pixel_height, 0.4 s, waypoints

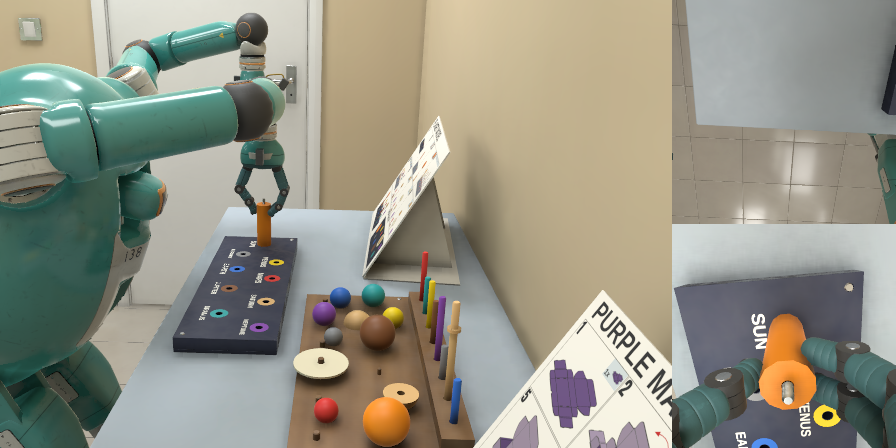R -143 407 1299, 0 100 -1, 100 0 -5, 20, tips 0 -19 145, 12 18 146, -12 19 146. L -186 291 1503, 0 100 0, -1 0 -100, 126, tips 0 75 145, 12 -74 147, -12 -74 147. Base. Camera 508, 1 32 95, 100 -3 0

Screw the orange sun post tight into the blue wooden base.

R262205103500501500504t500497500i500503500m500503500 L252133216 B500500500
